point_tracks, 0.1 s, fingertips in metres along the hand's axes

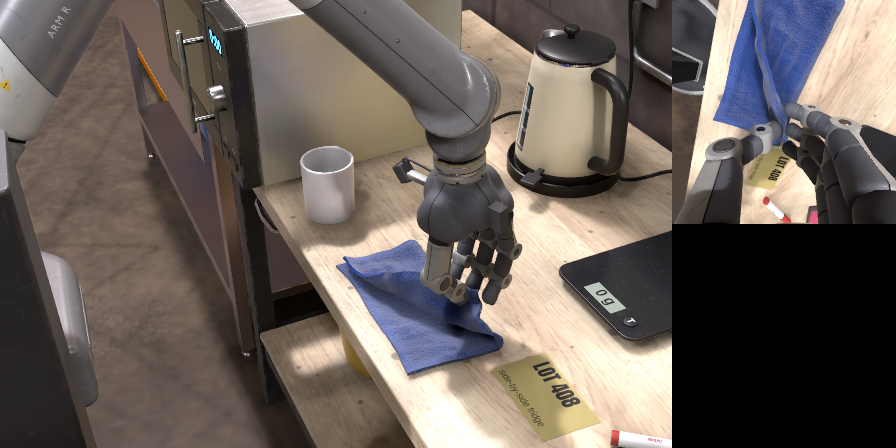R 165 74 1190, 13 77 63, 74 -50 46, 4, tips 0 -15 176, 30 9 178, 0 12 179, -30 9 178. Camera 1729, -5 -82 -58
0: (461.4, 207.8, 1.115)
1: (459.2, 286.9, 1.185)
2: (471.9, 277.0, 1.196)
3 thumb: (0.000, -0.015, 0.176)
4 index: (0.030, 0.009, 0.178)
5 middle: (0.000, 0.012, 0.179)
6 ring: (-0.030, 0.009, 0.178)

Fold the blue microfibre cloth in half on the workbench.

0: (448.0, 214.6, 1.100)
1: (451.8, 289.6, 1.176)
2: (462.5, 280.3, 1.184)
4 index: (0.030, 0.008, 0.177)
5 middle: (0.000, 0.009, 0.178)
